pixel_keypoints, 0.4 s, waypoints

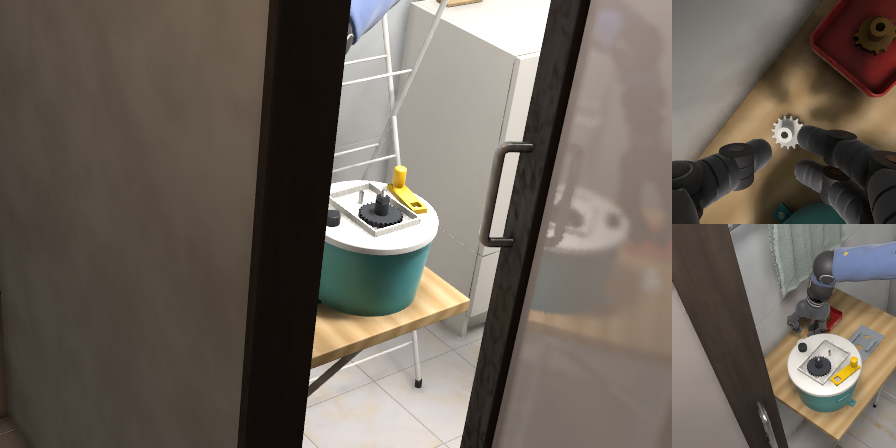R -131 17 1914, -29 91 28, 23 -22 95, 20, tips 0 -22 177, 15 20 178, -15 20 178. Base. Camera 1083, 10 -86 -50

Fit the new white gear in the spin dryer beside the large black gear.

R427458502409560504422550505t500499500i500502500m500502500 B500500500
